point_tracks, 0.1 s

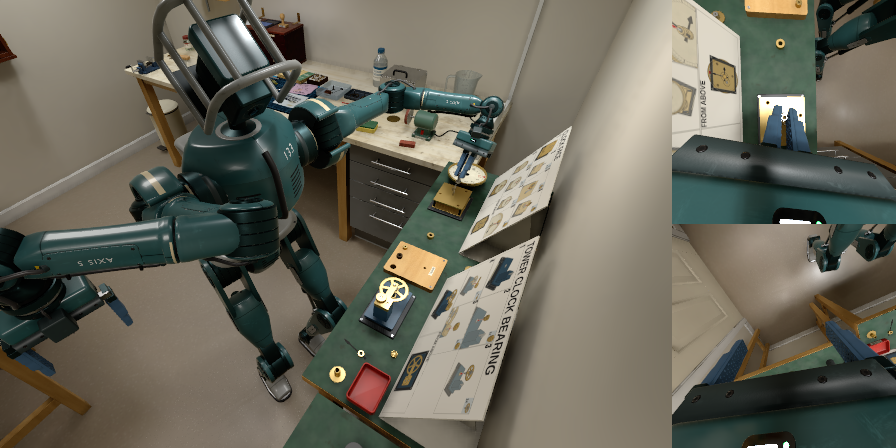R -403 191 564, 3 71 70, 72 -50 47, 110. L 394 -160 1098, -30 87 39, -70 -48 53, 8. Base. Camera 1671, -3 -71 -71
0: (40.4, 299.4, 0.479)
1: (42.2, 368.6, 0.533)
2: (127.3, 315.2, 0.594)
10: (477.1, 135.6, 1.051)
11: (455.6, 170.6, 1.105)
12: (463.5, 174.2, 1.090)
base: (0.000, 0.000, 0.000)

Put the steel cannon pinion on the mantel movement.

0: (40.5, 299.5, 0.479)
1: (42.3, 368.6, 0.533)
2: (127.4, 315.2, 0.594)
10: (475.4, 134.5, 1.064)
11: (454.9, 169.3, 1.117)
12: (460.5, 171.9, 1.106)
